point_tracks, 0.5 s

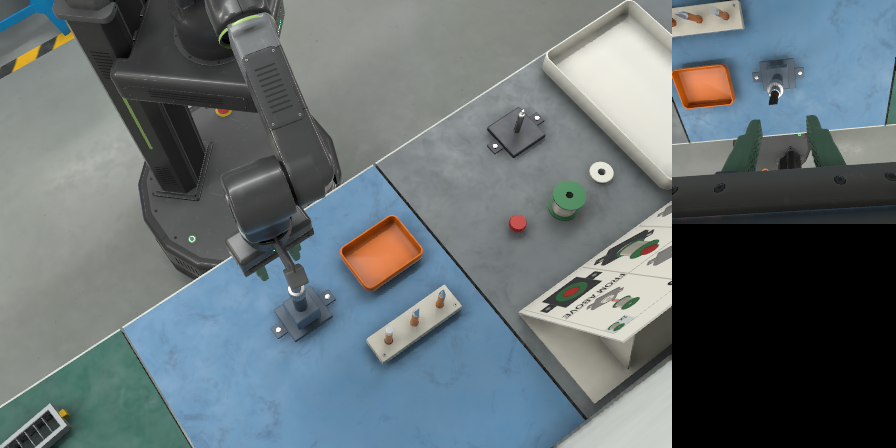R -85 56 1130, 5 40 91, -83 53 -19, 44. Camera 1312, -5 -40 -91
0: (266.4, 228.5, 1.020)
1: (295.3, 249.3, 1.136)
2: (258.2, 273.0, 1.124)

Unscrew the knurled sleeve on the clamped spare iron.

0: (281.0, 241.7, 1.065)
1: (306.2, 261.0, 1.181)
2: (273.0, 282.5, 1.169)
